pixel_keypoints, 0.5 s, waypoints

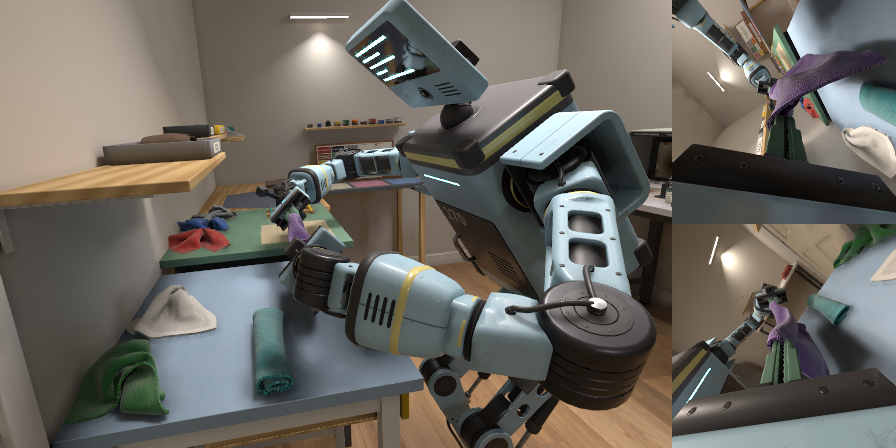R -104 -7 965, 20 36 -91, -68 72 14, 3. L -59 50 736, -19 -11 98, -64 77 -4, 3. Base. Camera 1162, -5 -97 -25

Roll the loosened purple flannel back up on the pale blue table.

R454472494459491492456500493 L477561488467546490471534489 B500500500
